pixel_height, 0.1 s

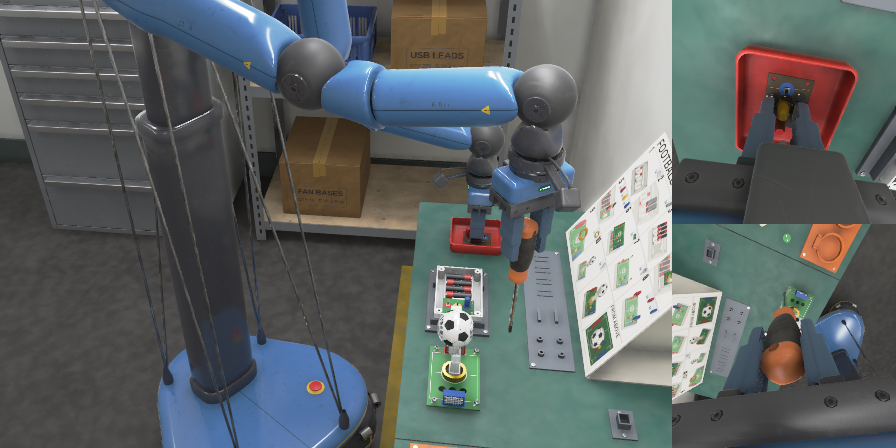R 235 659 826, 0 100 -1, -91 0 -41, 33. L 274 1015 1331, 0 100 0, -17 1 -99, 21. Base. Camera 1045, -2 60 80, 100 3 0

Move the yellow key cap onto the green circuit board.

R522243386500500500467 L476228030500500500488 B500500500
